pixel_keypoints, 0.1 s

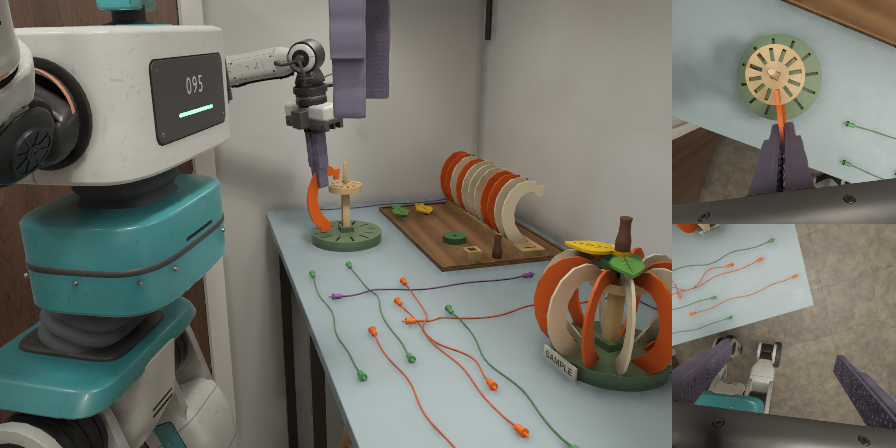R 25 -114 537, 2 95 30, -21 30 -93, 128. L -33 -91 1304, 10 92 37, 67 21 -71, 3. Base. Camera 459, -2 -95 -30

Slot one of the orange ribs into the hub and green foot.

R526110500 L477355503486439504481436501 B500500500
